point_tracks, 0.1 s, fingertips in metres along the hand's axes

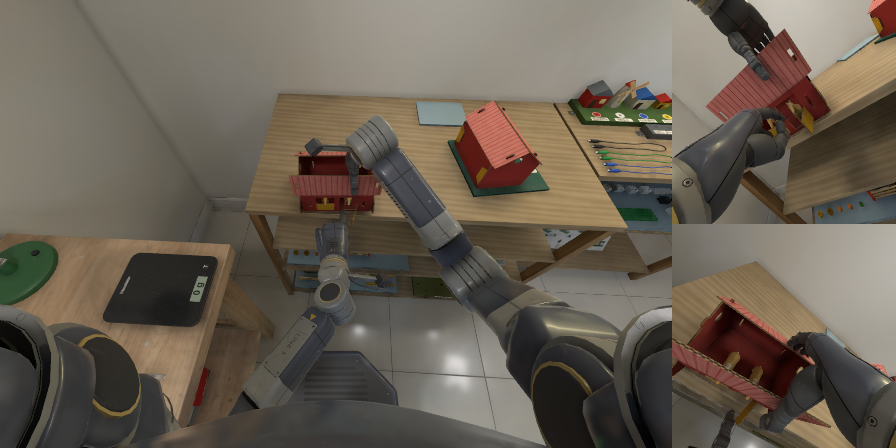R 44 -133 682, 0 49 87, 0 -87 49, 96, tips 16 -16 120, 21 113 119, 4 115 120, -12 114 117, -28 108 100. L 6 32 719, -2 -3 100, 4 100 3, 0, tips 32 -78 95, 29 -110 121, 5 -40 64, -10 -38 59, -22 -37 54. Base. Head 0 58. Camera 1509, 0 -53 -85
0: (355.7, 134.1, 0.578)
1: (353.1, 189.2, 0.654)
2: (351.8, 153.9, 0.711)
3 thumb: (0.016, -0.016, 0.120)
4 index: (0.021, 0.113, 0.119)
5 middle: (0.004, 0.115, 0.120)
6 ring: (-0.012, 0.114, 0.117)
7 little: (-0.028, 0.108, 0.100)
10: (338.5, 238.5, 0.599)
11: (337.3, 238.4, 0.720)
12: (337.0, 231.0, 0.719)
13 thumb: (0.032, -0.078, 0.095)
14 index: (0.029, -0.110, 0.121)
15 middle: (0.005, -0.040, 0.064)
16 ring: (-0.010, -0.038, 0.059)
17 little: (-0.022, -0.037, 0.054)
base: (0.000, 0.000, 0.000)
head: (0.001, 1.012)

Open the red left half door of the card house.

0: (355.5, 135.9, 0.582)
1: (353.2, 190.8, 0.656)
2: (351.7, 156.0, 0.715)
3 thumb: (0.015, -0.016, 0.120)
4 index: (0.021, 0.111, 0.120)
5 middle: (0.003, 0.111, 0.122)
6 ring: (-0.012, 0.115, 0.117)
10: (324.5, 233.1, 0.597)
11: (326.1, 234.0, 0.717)
12: (326.1, 226.5, 0.717)
16 ring: (-0.010, -0.037, 0.058)
head: (0.002, 1.011)
